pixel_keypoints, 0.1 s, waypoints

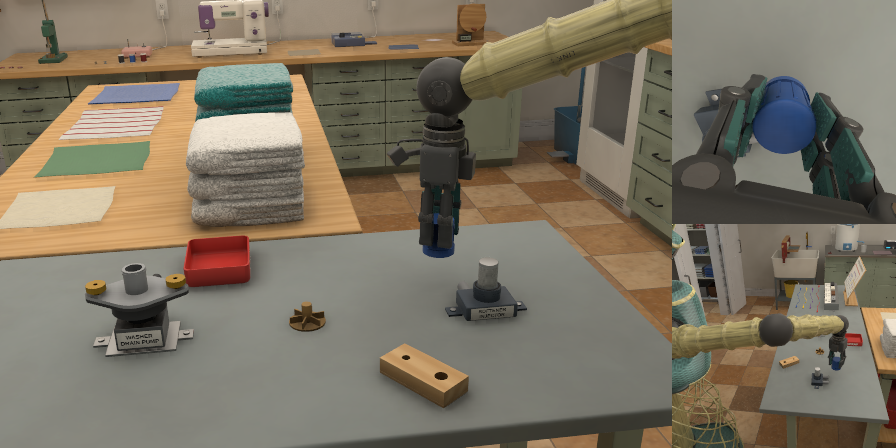R 167 8 1160, 2 92 40, 34 -38 86, 43. Base. Camera 563, -3 -92 -39

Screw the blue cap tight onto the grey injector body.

R618390480612508481616488479 B501500500
